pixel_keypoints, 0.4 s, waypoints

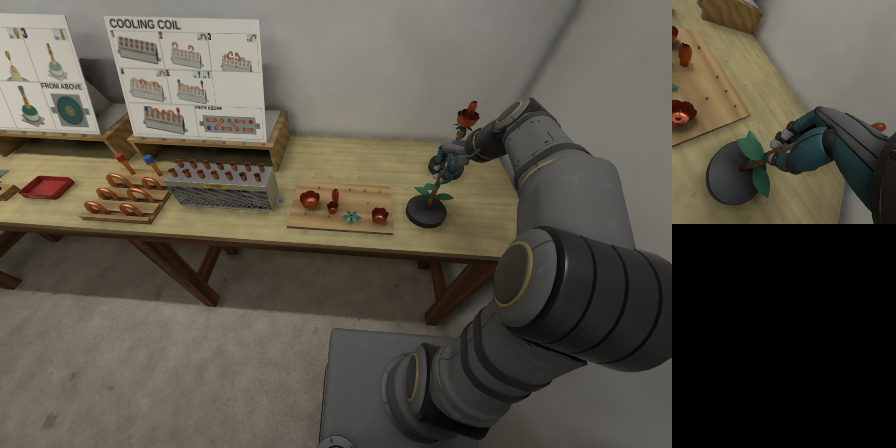R 255 -117 601, -4 63 78, -23 -76 61, 5, tips 13 29 105, 21 46 106, 6 48 106. Camera 547, 0 -61 -79

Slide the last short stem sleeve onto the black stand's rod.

R624359500607433496600421504t500497500i500504500m500504500
